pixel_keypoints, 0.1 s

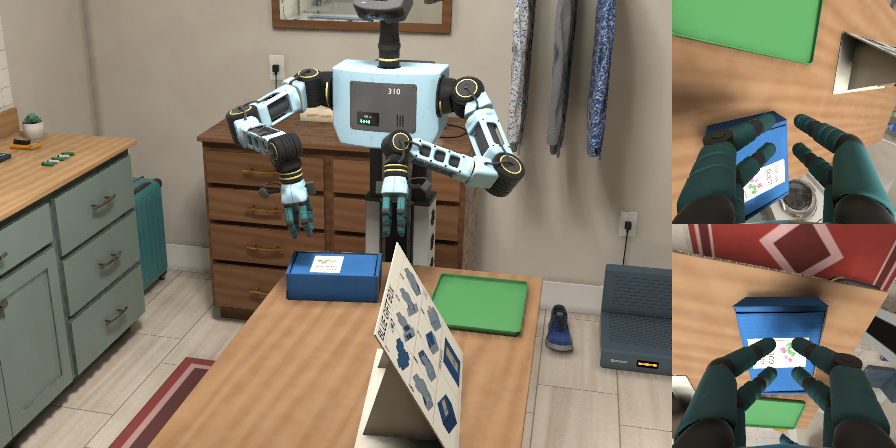R -86 15 2251, 18 92 34, 10 -36 93, 15, tips 19 -16 131, 19 16 131, -19 16 131, -19 -16 131. L 145 15 2210, -4 99 -15, -14 -16 -98, 18, tips 18 18 131, 19 -17 131, -19 -17 131, -19 17 131. Base. Camera 1842, -1 -93 -36

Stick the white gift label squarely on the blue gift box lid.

R449436498460504499462498496t500500500i500501500m500500500r500500500 L558438500556506498557510502t500501501i500500500m500499500r500500500 B500500500
